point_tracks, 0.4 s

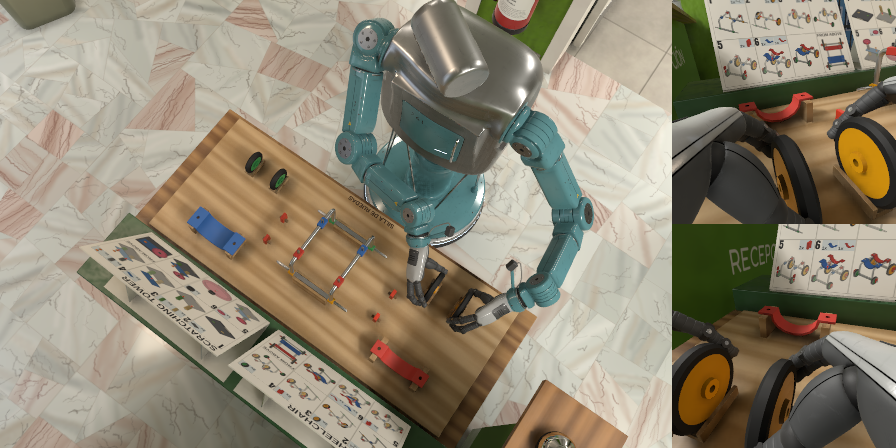R 262 172 1781, 53 61 59, -59 76 -26, 95, tips 15 -10 124, 21 100 125, 4 101 126. L 339 224 1764, -57 -3 82, 59 -71 39, 94, tips 16 8 124, 21 -101 125, 4 -101 125. Base. Camera 1808, 1 -32 -95
0: (411.3, 260.9, 1.710)
1: (443.1, 269.7, 1.796)
2: (419.8, 303.2, 1.766)
3: (0.015, -0.010, 0.124)
4: (0.021, 0.100, 0.125)
5: (0.004, 0.101, 0.126)
10: (495.8, 312.3, 1.666)
11: (471.9, 290.2, 1.786)
12: (450.2, 322.5, 1.742)
13: (0.016, 0.008, 0.124)
14: (0.021, -0.101, 0.125)
15: (0.004, -0.101, 0.125)
base: (0.000, 0.000, 0.000)

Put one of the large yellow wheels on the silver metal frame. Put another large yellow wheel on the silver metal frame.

0: (411.6, 260.1, 1.702)
1: (442.0, 271.1, 1.787)
2: (421.7, 300.3, 1.761)
3: (0.015, 0.023, 0.128)
4: (0.020, 0.078, 0.127)
5: (0.004, 0.089, 0.126)
10: (496.0, 312.2, 1.664)
11: (470.6, 292.1, 1.781)
12: (451.8, 320.3, 1.743)
13: (0.015, -0.020, 0.127)
14: (0.020, -0.082, 0.128)
15: (0.004, -0.090, 0.126)
